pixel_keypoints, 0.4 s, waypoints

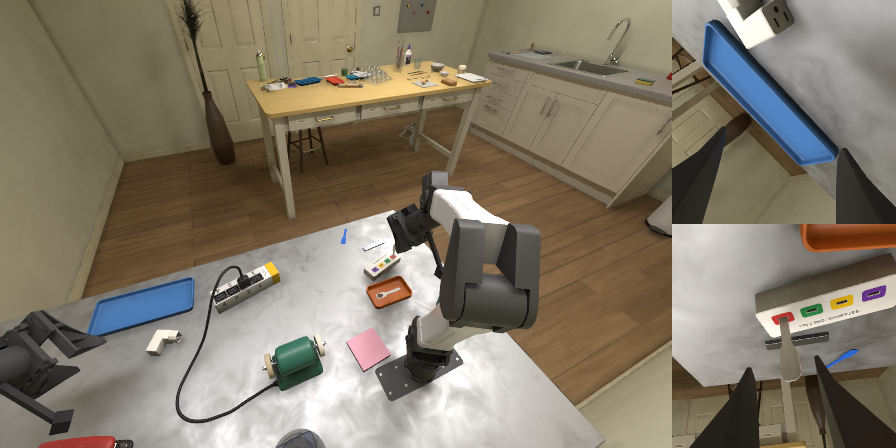R 193 68 758, -29 30 91, -85 36 -39, 41. L -489 260 527, 3 3 100, -68 73 -1, 75. Camera 652, 0 -74 -67

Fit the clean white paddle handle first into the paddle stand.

R602521453583533459566547457
